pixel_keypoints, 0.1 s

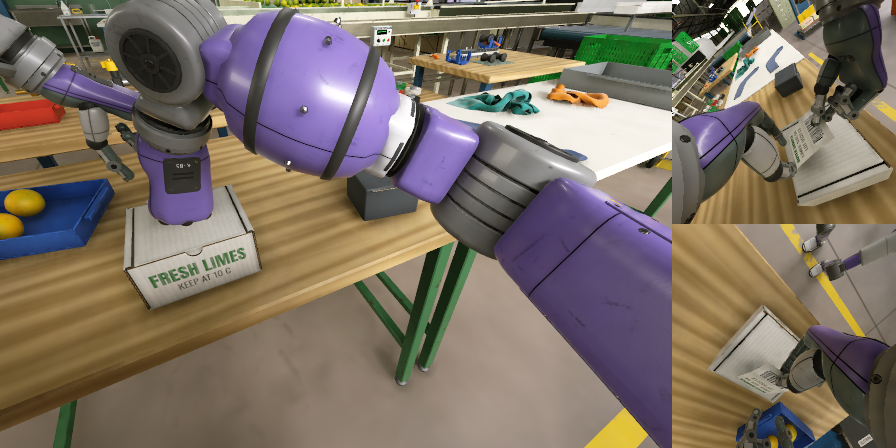R -218 -41 405, -61 -2 79, 13 98 13, 0, tips 15 42 124, 17 52 126, 6 45 63, -10 43 56. L -280 -83 432, 0 79 61, -84 33 -43, 18, tips 15 -24 124, 15 -69 125, 6 -43 74, -10 -40 66. Base. Head -8 38. Camera 364, 0 -79 -62

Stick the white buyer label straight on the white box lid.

R366456521343454518347480518t503513495i503486494m500500500r500499500 L292301544312432535341421538t500500500i501501500m500501500r500501500 E499500
